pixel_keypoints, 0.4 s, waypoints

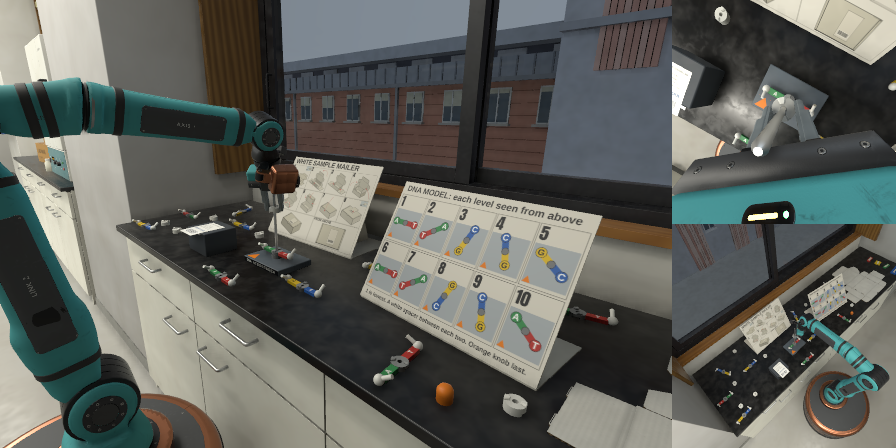R -174 -51 1072, 3 79 61, 100 2 -7, 29. Base. Camera 1231, -1 -96 -28

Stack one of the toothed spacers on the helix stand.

R434469527433520525447520526
